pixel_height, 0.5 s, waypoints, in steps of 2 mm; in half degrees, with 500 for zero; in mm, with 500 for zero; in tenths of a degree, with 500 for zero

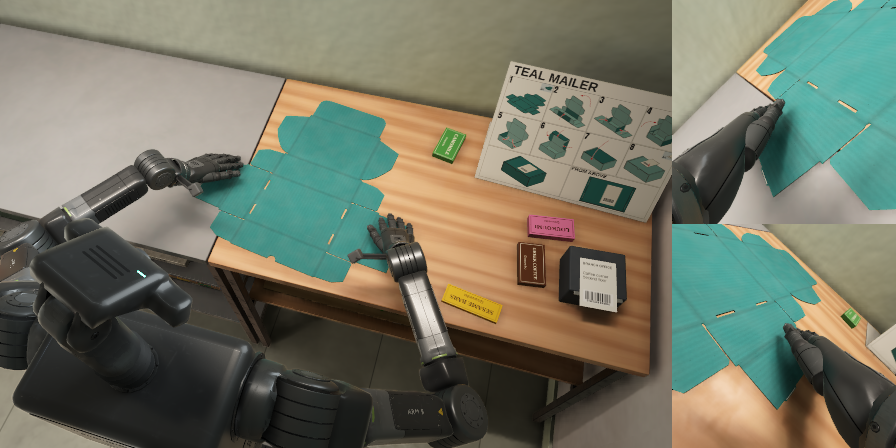R 74 1198 561, -11 99 -2, 4 3 100, 30, tips 55 104 75, 26 141 100, 4 155 100, -17 145 97, -40 123 85. L -358 1198 759, 7 99 -8, -59 -2 -81, 30, tips 56 -104 74, 27 -142 99, 4 -155 100, -18 -145 97, -40 -123 85. Base. Camera 1969, -3 88 48, 100 4 0

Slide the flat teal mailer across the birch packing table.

R375275385499497500499t500500500i501503495m501497504r500500500 L199215385498498501498t501500500i500497495m500504504r500500500l500500500 B500500500
